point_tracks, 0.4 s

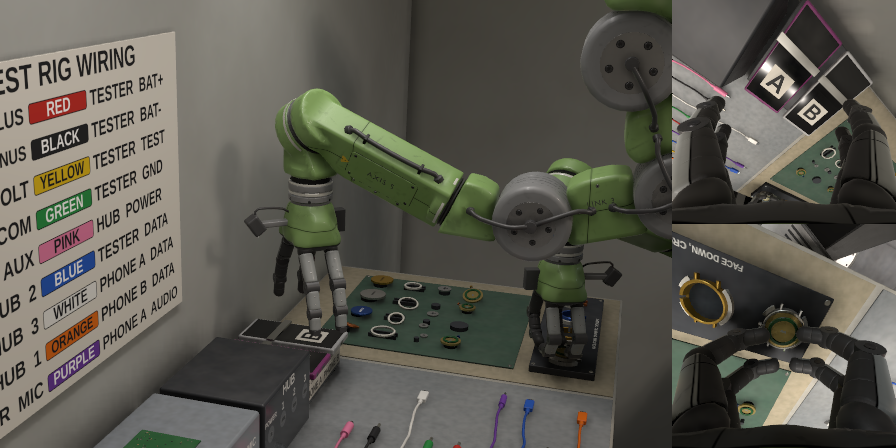R 328 194 1428, -2 96 28, 7 28 -96, 26, tips 18 -21 131, 18 20 131, -18 13 128, -18 -13 128. L -38 111 1304, -2 96 29, -37 -28 89, 126, tips 18 74 147, 18 -74 147, -18 -74 147, -18 74 147. Base. Camera 1412, 2 -96 -29
0: (558.8, 276.5, 1.394)
1: (547.5, 345.3, 1.450)
2: (556.5, 357.7, 1.406)
3: (0.018, -0.021, 0.131)
4: (0.018, 0.020, 0.131)
5: (-0.018, 0.013, 0.128)
6: (-0.018, -0.013, 0.128)
10: (309.1, 220.1, 1.269)
11: (290.3, 285.3, 1.368)
12: (326.9, 323.1, 1.239)
13: (0.018, 0.074, 0.147)
14: (0.018, -0.074, 0.147)
15: (-0.018, -0.074, 0.147)
16: (-0.018, 0.074, 0.147)
base: (0.000, 0.000, 0.000)

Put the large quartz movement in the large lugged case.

0: (559.1, 274.6, 1.393)
1: (547.3, 342.6, 1.452)
2: (557.5, 356.9, 1.401)
3: (0.018, -0.025, 0.131)
4: (0.018, 0.025, 0.131)
5: (-0.018, 0.020, 0.129)
6: (-0.018, -0.021, 0.129)
10: (309.2, 220.2, 1.268)
11: (290.3, 285.3, 1.368)
12: (326.9, 323.1, 1.239)
